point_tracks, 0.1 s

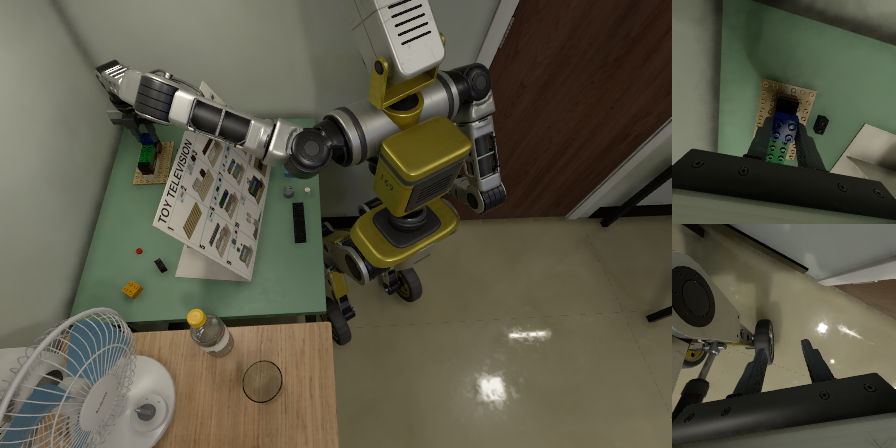R 316 -75 1483, -4 51 86, 74 -56 37, 48. L -544 -250 1098, -4 51 86, 100 -5 8, 30. Base. Camera 1677, 4 -51 -86
0: (423.8, 185.3, 1.380)
1: (410.6, 208.5, 1.470)
2: (422.2, 199.0, 1.495)
10: (128.1, 103.7, 0.995)
11: (154.9, 135.9, 1.100)
12: (136.8, 136.5, 1.096)
base: (0.000, 0.000, 0.000)

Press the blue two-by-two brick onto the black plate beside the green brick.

10: (129.4, 106.0, 1.000)
11: (154.1, 137.9, 1.105)
12: (139.7, 138.4, 1.102)
